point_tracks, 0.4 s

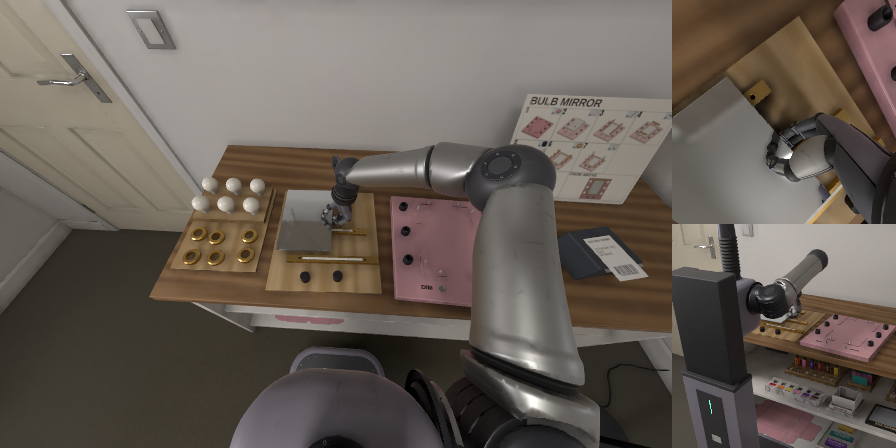R -26 -20 672, -72 37 59, 70 42 58, 12, tips 13 28 104, 20 53 105, 5 53 105, -9 34 55. Base. Head 3 56. Camera 581, 0 -56 -83
0: (357.3, 199.0, 0.601)
1: (322.4, 213.9, 0.663)
2: (330.1, 218.6, 0.682)
3: (0.013, 0.028, 0.104)
4: (0.020, 0.053, 0.105)
5: (0.005, 0.053, 0.105)
6: (-0.009, 0.034, 0.055)
base: (0.000, 0.000, 0.000)
head: (0.060, 0.978)

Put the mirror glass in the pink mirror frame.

0: (364.2, 202.2, 0.612)
1: (325.0, 212.4, 0.656)
2: (328.5, 216.0, 0.670)
3: (0.019, 0.066, 0.079)
4: (0.016, 0.031, 0.095)
5: (0.004, 0.032, 0.093)
6: (-0.009, 0.034, 0.053)
